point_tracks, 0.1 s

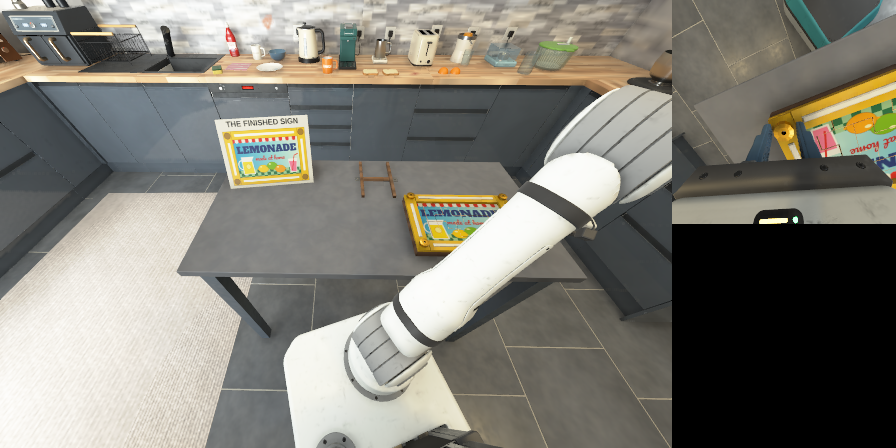R 586 55 655, 0 64 77, -95 -24 21, 34. Base. Head -18 50. Camera 595, 0 -64 -77
0: (567.9, 214.0, 0.563)
1: (546.0, 244.1, 0.649)
2: (525.0, 239.3, 0.661)
base: (0.000, 0.000, 0.000)
head: (-0.311, 0.874)

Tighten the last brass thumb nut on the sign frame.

0: (567.9, 214.1, 0.563)
1: (543.4, 240.2, 0.658)
2: (527.2, 243.2, 0.652)
base: (0.000, 0.000, 0.001)
